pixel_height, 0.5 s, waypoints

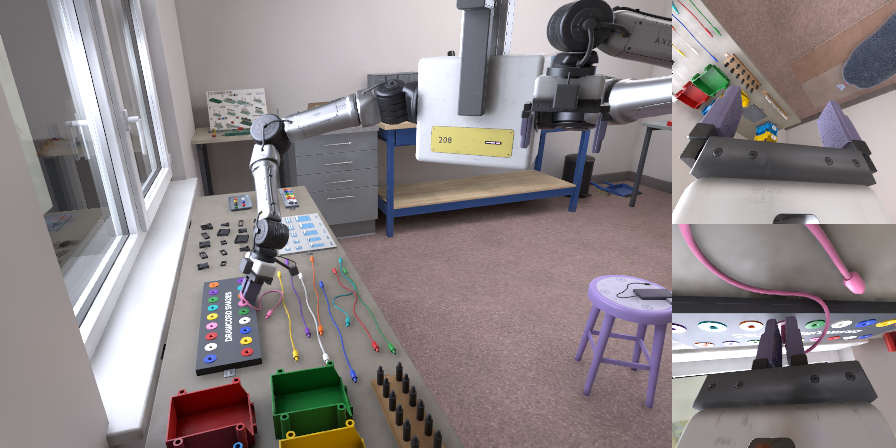R -259 594 993, -40 87 -28, 56 -1 -83, 10. L 365 152 705, 0 100 0, 87 0 -49, 94. Base. Camera 634, -1 37 93, 100 4 0

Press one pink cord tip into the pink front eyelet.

R248294035502501498490 L560140482500500500500 B500500500
